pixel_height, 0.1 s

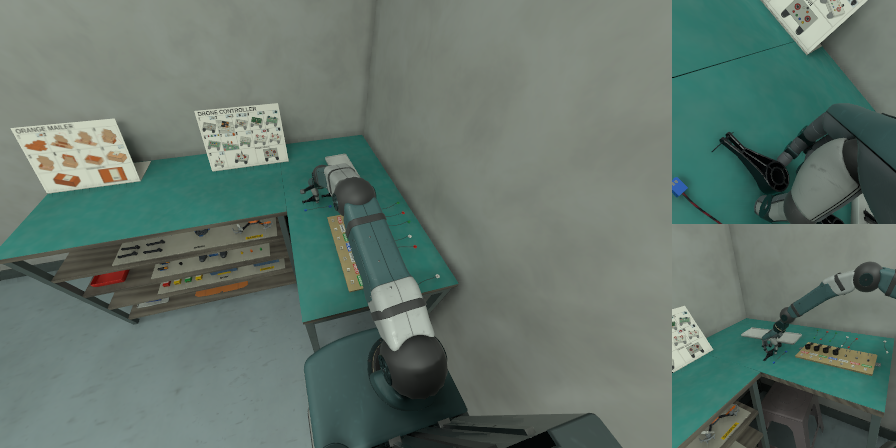R -98 723 799, 3 100 2, -34 0 94, 22, tips 15 21 125, 15 73 126, 7 44 74. Base. Head -14 49. Camera 746, 0 75 66, 100 0 0

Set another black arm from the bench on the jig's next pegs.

R315196023500500500501t500500500i500500500m500500500 B500500500
